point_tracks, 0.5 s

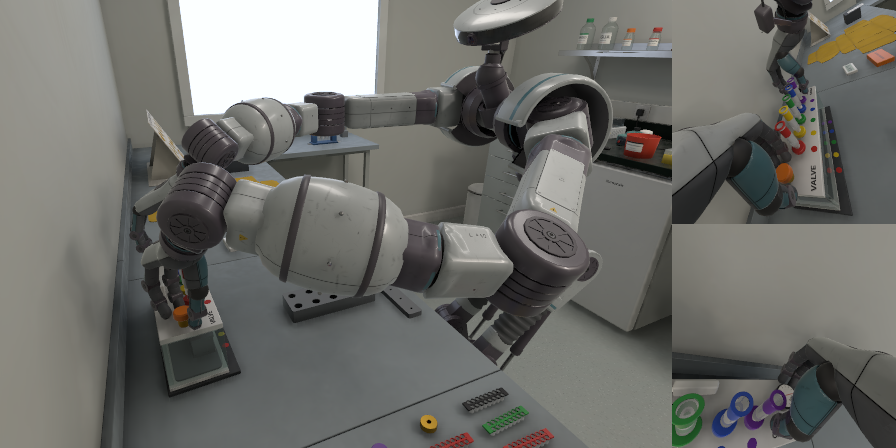R -368 53 871, -2 91 40, -100 -5 7, 49, tips 20 23 153, 34 93 155, 10 93 155. L -254 144 665, -2 91 40, 81 25 -53, 39, tips 22 -28 153, 34 -87 155, 9 -88 154. Base. Camera 544, 1 -92 -40
0: (155.9, 195.0, 0.822)
1: (180.3, 248.2, 0.868)
2: (149.4, 246.3, 0.873)
3: (0.020, 0.023, 0.153)
4: (0.034, 0.093, 0.155)
5: (0.010, 0.093, 0.155)
10: (171.0, 245.6, 0.617)
11: (192.7, 317.0, 0.650)
12: (170.8, 303.9, 0.681)
13: (0.022, -0.028, 0.153)
14: (0.034, -0.087, 0.155)
15: (0.009, -0.088, 0.154)
base: (0.000, 0.000, 0.000)

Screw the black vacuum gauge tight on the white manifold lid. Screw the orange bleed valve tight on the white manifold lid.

0: (157.2, 159.0, 0.803)
1: (181.8, 215.3, 0.849)
2: (150.6, 213.7, 0.854)
3: (0.021, 0.024, 0.153)
10: (164.5, 204.6, 0.590)
11: (187.3, 281.1, 0.623)
12: (165.0, 269.4, 0.654)
13: (0.022, -0.029, 0.153)
